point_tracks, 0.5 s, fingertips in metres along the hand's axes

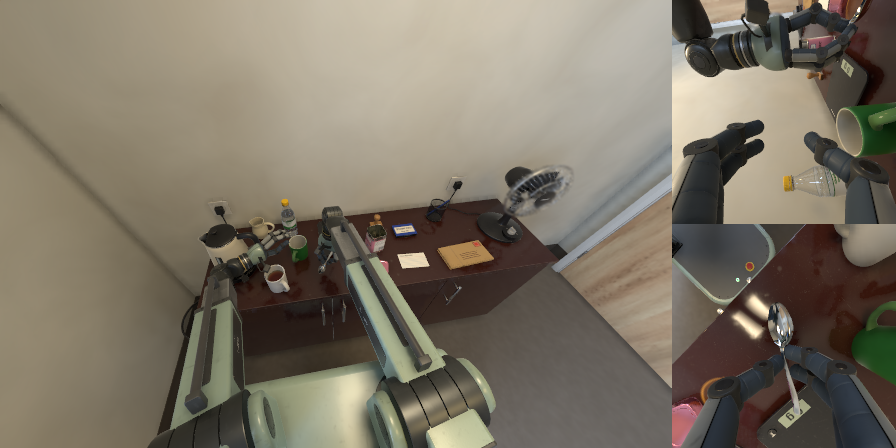R -37 153 932, -10 75 66, -85 -41 34, 1, tips 0 -8 145, 12 8 147, -12 13 145. L -199 59 871, 77 -46 43, -11 58 81, 43, tips 0 31 145, 12 -30 147, -12 -29 147. Camera 870, 0 -68 -73
0: (328.3, 239.6, 0.853)
1: (328.2, 261.0, 0.928)
2: (323.9, 258.6, 0.935)
3 thumb: (0.000, -0.008, 0.145)
4 index: (0.012, 0.008, 0.147)
5 middle: (-0.012, 0.013, 0.145)
10: (255.3, 254.3, 0.819)
11: (284.5, 242.2, 0.896)
12: (283.3, 233.7, 0.845)
13 thumb: (0.000, 0.031, 0.145)
14 index: (0.012, -0.030, 0.147)
15 middle: (-0.012, -0.029, 0.147)

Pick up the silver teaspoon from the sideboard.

0: (339.6, 228.5, 0.846)
1: (334.8, 249.5, 0.925)
2: (333.5, 245.7, 0.938)
3 thumb: (0.000, -0.001, 0.142)
4 index: (0.012, 0.001, 0.144)
5 middle: (-0.012, 0.008, 0.144)
10: (261.0, 255.0, 0.821)
11: (289.6, 242.9, 0.898)
12: (288.7, 234.4, 0.847)
15 middle: (-0.012, -0.030, 0.147)
